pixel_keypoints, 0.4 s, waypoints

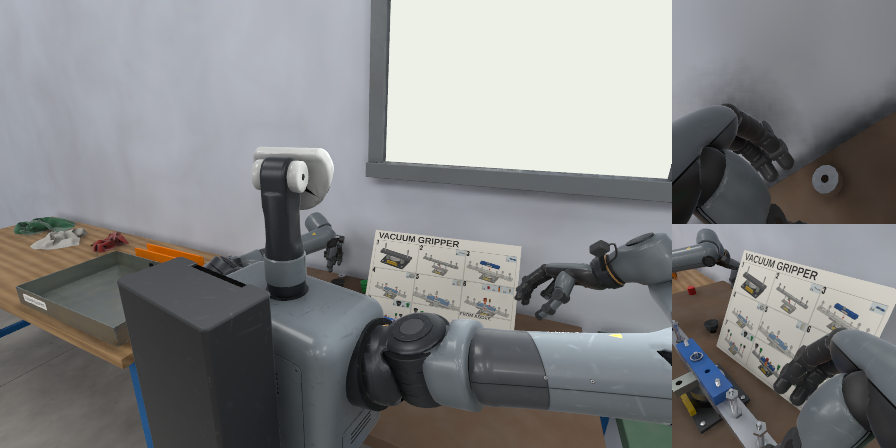R 411 168 761, -57 79 22, -6 -31 95, 47, tips 17 15 124, 26 78 125, 6 79 124, -13 40 67. L -9 157 1394, 0 95 33, -37 30 -88, 47, tips 17 -15 123, 26 -79 125, 6 -78 125, -13 -40 67. Base. Camera 648, -1 -95 -31

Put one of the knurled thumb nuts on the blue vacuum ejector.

R734552501t500500500i500499500m500500500r500500500 L504526510498574509510563510t499500500i500500500m500500500r500499500
